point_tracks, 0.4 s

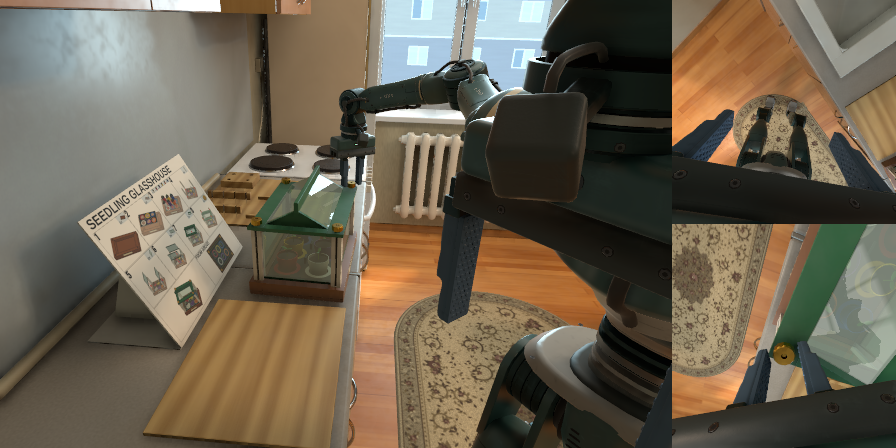R 42 -116 1194, -2 91 42, -89 17 -42, 32. L 112 71 245, -2 90 43, -58 -36 73, 110. Base. Camera 596, 2 -90 -42
0: (352.2, 135.6, 1.143)
1: (358.9, 178.5, 1.205)
2: (341.8, 181.1, 1.183)
10: (597.8, 137.6, 0.194)
11: (448.2, 296.0, 0.293)
12: (672.1, 436.7, 0.197)
base: (0.000, 0.000, 0.000)

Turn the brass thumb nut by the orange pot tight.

0: (352.2, 135.6, 1.143)
1: (354.0, 179.4, 1.197)
2: (347.0, 180.2, 1.191)
10: (597.7, 137.6, 0.194)
11: (448.1, 296.0, 0.293)
12: (672.0, 436.7, 0.197)
